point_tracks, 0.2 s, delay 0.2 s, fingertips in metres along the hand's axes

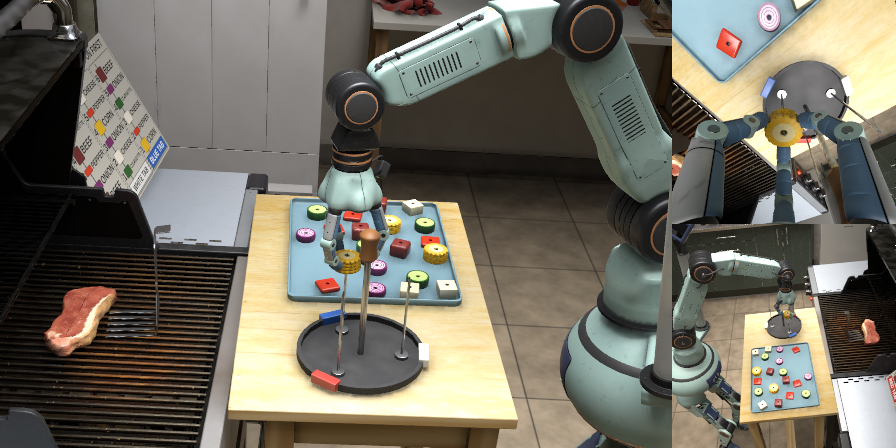R 18 48 1476, -4 90 44, 44 41 -80, 39, tips 0 -28 146, 23 13 147, -24 13 146. Base. Camera 1832, 6 -88 -47
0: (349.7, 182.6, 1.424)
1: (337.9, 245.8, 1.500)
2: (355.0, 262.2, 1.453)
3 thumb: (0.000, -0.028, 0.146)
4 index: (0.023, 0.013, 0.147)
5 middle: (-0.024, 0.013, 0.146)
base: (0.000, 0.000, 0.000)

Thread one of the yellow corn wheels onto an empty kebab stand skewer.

0: (347.6, 219.7, 1.454)
1: (338.1, 282.0, 1.524)
2: (350.5, 294.7, 1.489)
3 thumb: (0.000, -0.022, 0.144)
4 index: (0.014, 0.007, 0.143)
5 middle: (-0.015, 0.009, 0.143)
